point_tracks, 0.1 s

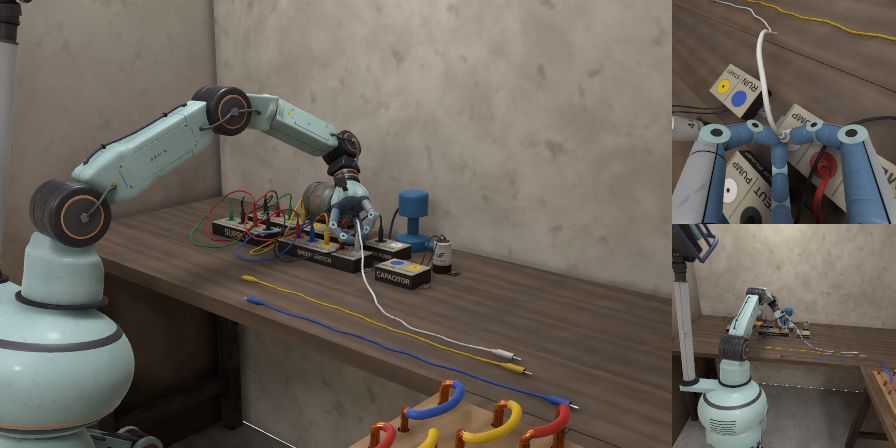R 51 42 1743, 16 87 -46, -71 42 56, 10, tips 0 -13 131, 12 8 133, -11 1 130. Base. Camera 560, -1 -96 -26
0: (348.8, 195.8, 1.798)
1: (362.6, 239.0, 1.734)
2: (352.8, 244.5, 1.751)
3: (0.000, -0.013, 0.131)
4: (0.012, 0.008, 0.133)
5: (-0.011, 0.001, 0.130)
base: (0.000, 0.000, 0.000)

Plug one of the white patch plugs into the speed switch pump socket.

0: (350.6, 189.8, 1.774)
1: (363.7, 238.1, 1.729)
2: (350.7, 242.5, 1.754)
3: (0.000, -0.017, 0.133)
4: (0.015, 0.008, 0.132)
5: (-0.016, 0.011, 0.133)
